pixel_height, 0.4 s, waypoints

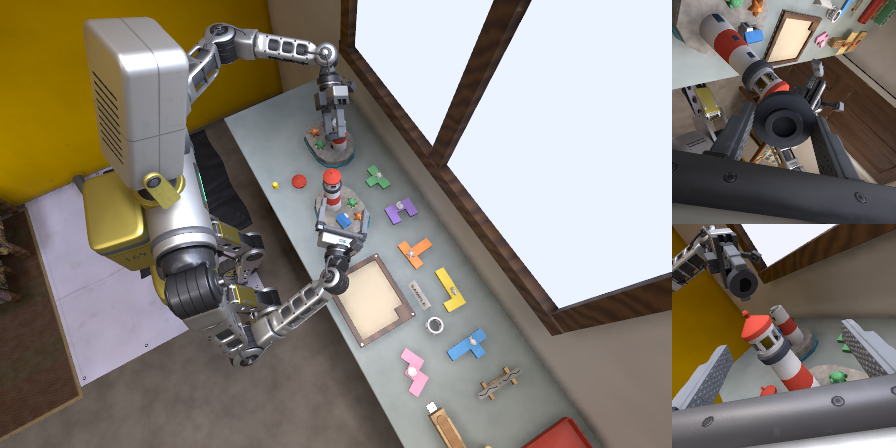R 27 959 444, 13 4 99, 94 32 -14, 110. L 0 897 646, 11 53 -84, 49 -76 -42, 56. Base. Camera 1175, 0 92 38, 100 0 0

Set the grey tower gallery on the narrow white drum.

R345230200453507487500 L338126252537525476495
